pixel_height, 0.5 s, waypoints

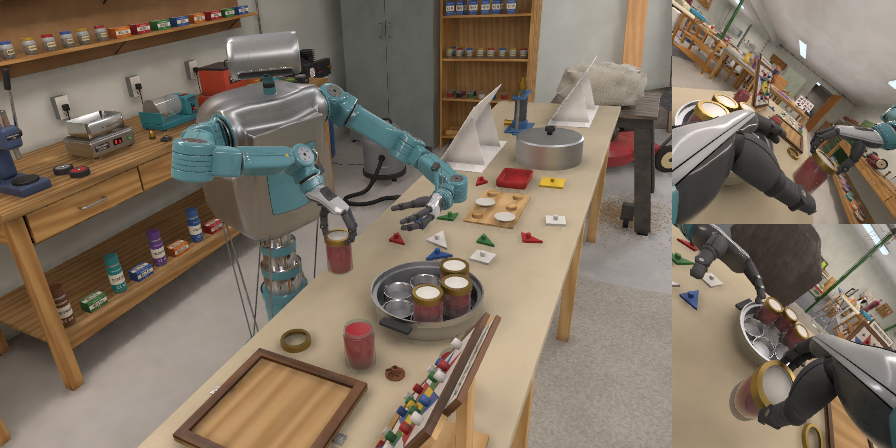R -48 646 1255, -2 100 1, 78 2 -62, 65, tips 15 6 124, 24 86 125, 6 86 126. L 125 641 1331, -98 15 -13, -14 0 99, 92, tips 15 7 124, 24 -100 126, 6 -100 125. Base. Camera 818, -4 44 90, 100 8 0

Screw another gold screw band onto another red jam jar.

R345222195501399499485t503536494i498481498m500483497 L398215179499501507500i500500500m500500500 B500500500
